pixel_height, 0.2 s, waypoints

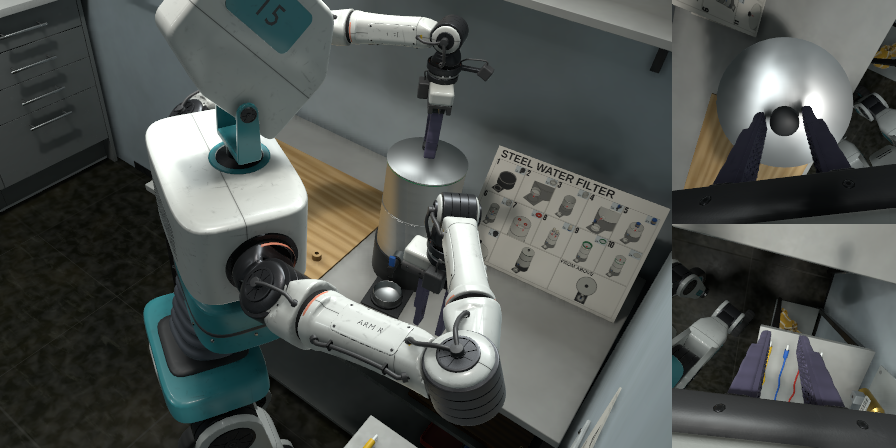R 212 845 697, 0 100 0, 84 0 -54, 32. L 246 745 1115, 0 100 0, -11 0 -99, 44. Base. Camera 1119, 3 66 75, 100 -5 0

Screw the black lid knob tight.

R429321273 L429145373500501500460 B500500500
